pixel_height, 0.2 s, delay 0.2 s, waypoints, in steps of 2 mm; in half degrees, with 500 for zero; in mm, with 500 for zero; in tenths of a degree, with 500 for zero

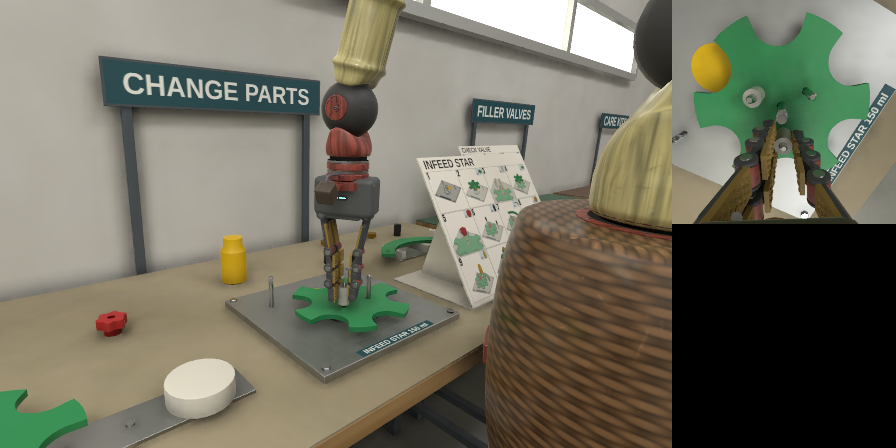R 19 251 609, 0 100 0, 94 0 -35, 15. Base. Camera 1140, 1 23 97, 100 -2 0

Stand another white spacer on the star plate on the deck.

R344291441500500500493 B501500500
